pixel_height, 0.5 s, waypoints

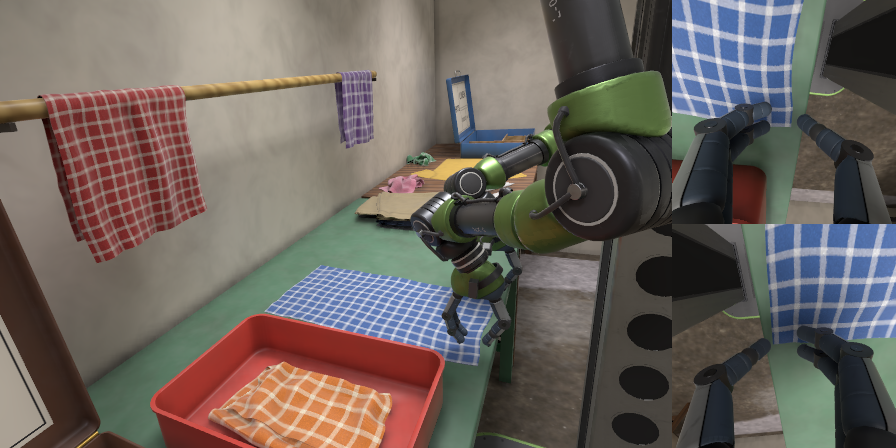R 316 476 853, -3 100 1, -89 -3 46, 28, tips 0 -23 145, 12 22 147, -12 22 147. L 214 476 660, -3 100 2, 88 3 -47, 28, tips 0 23 145, 12 -22 146, -12 -22 146. Base. Camera 521, -3 33 94, 100 10 0

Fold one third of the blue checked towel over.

R491292018499503497499t500500500i500500500m500500500 L469348017498502497499t500500500i500499500m500500500 B500500500
